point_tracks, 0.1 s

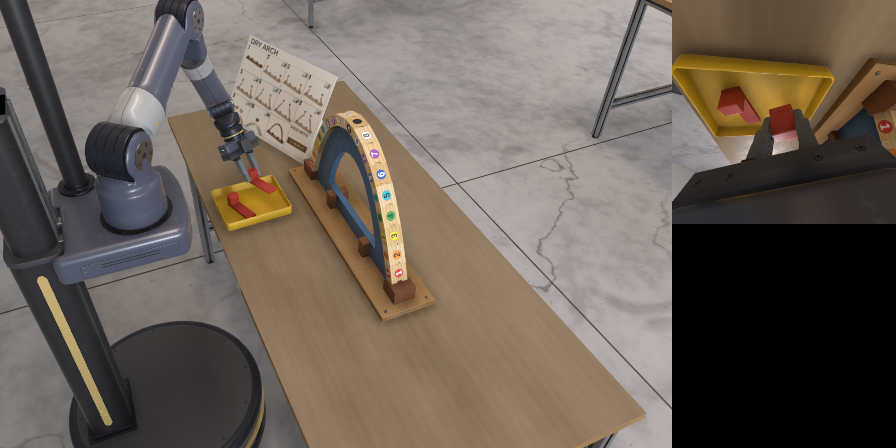R -251 -146 1796, 36 87 34, 65 -50 57, 29. Base. Camera 1170, 1 -74 -67
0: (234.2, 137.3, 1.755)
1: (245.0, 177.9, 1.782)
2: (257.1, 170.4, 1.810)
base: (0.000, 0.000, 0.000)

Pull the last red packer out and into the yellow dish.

0: (233.4, 139.3, 1.766)
1: (247.0, 177.7, 1.799)
2: (252.2, 174.8, 1.810)
